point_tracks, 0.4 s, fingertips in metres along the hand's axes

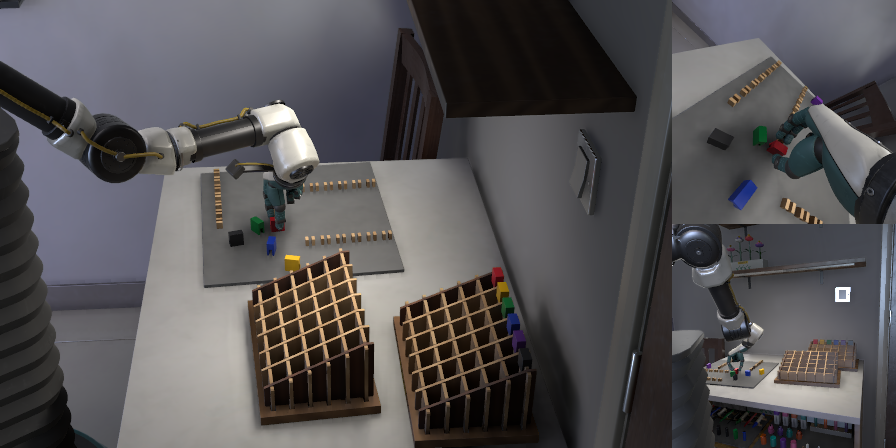R -111 -13 1977, -1 83 56, -23 -55 80, 23, tips 15 28 124, 24 66 126, 6 66 125, -10 40 66, -21 39 59. Base. Camera 1067, -1 -85 -53
0: (274.7, 161.9, 1.909)
1: (278.6, 222.5, 1.959)
2: (274.4, 210.1, 1.994)
3 thumb: (0.015, 0.028, 0.124)
4 index: (0.024, 0.066, 0.126)
5 middle: (0.006, 0.066, 0.125)
6 ring: (-0.010, 0.040, 0.066)
7 little: (-0.021, 0.039, 0.059)
base: (0.000, 0.000, 0.000)

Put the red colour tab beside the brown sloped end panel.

0: (274.9, 163.2, 1.911)
1: (278.0, 221.5, 1.967)
2: (275.2, 213.3, 1.990)
3 thumb: (0.015, 0.034, 0.124)
4 index: (0.024, 0.055, 0.126)
5 middle: (0.006, 0.057, 0.125)
